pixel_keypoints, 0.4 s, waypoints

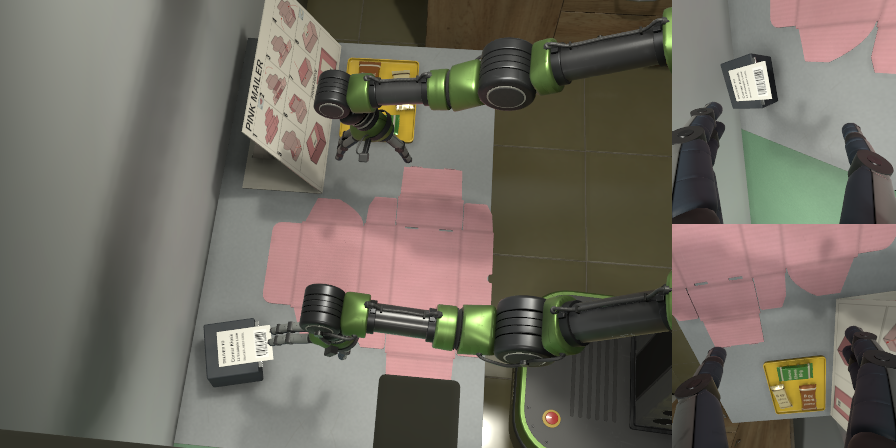R 81 -152 1897, 7 42 91, -99 -11 12, 126, tips 0 -75 146, 12 74 147, -12 74 147. L -52 239 1717, -42 31 85, 90 30 33, 126, tips 0 75 145, 12 -74 147, -12 -74 147. Base. Camera 1831, -6 -42 -91

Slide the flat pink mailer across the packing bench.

R538348499572397499506386499 L502656497509689498443661497 B447455521
